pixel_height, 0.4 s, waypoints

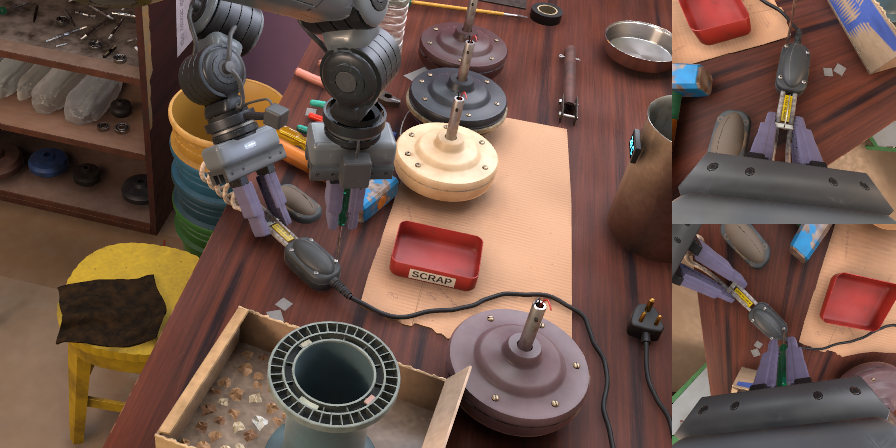R 69 670 772, 0 100 0, 99 0 14, 13. L -18 760 850, 42 77 -48, -75 0 -66, 25. Camera 782, 6 66 75, 100 -9 0

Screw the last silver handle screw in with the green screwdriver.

R340218104500492500488 L270222021500500500475
